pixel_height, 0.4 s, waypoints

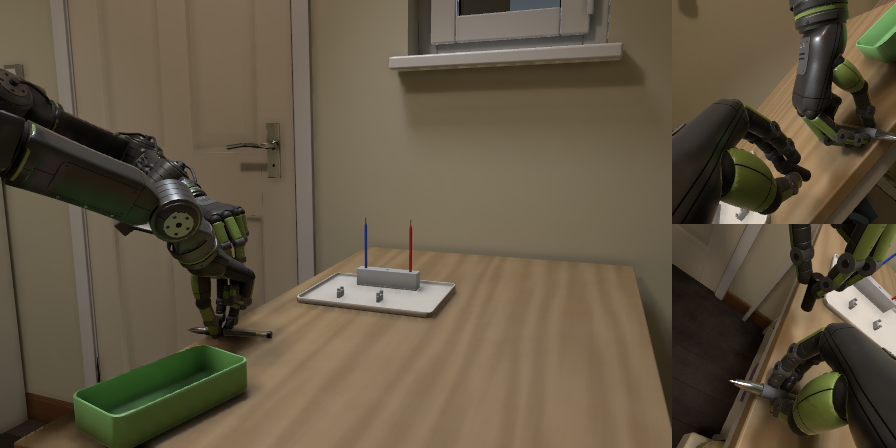R -183 303 859, 0 100 1, 43 0 90, 6, tips 12 35 124, 24 54 123, 7 58 125, -10 43 56, -22 42 51. L -179 232 954, 39 90 -21, -63 42 65, 6, tips 15 -35 124, 24 -55 125, 7 -55 125, -10 -43 56, -22 -42 51. Base. Camera 317, 0 17 99, 100 2 0

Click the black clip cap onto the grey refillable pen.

R217333003500500501494t506530487i498490496m498484493r500500500l500500500 L202268080480486470494t501490497i498505498m500505498r500500500l501501501 B500500500
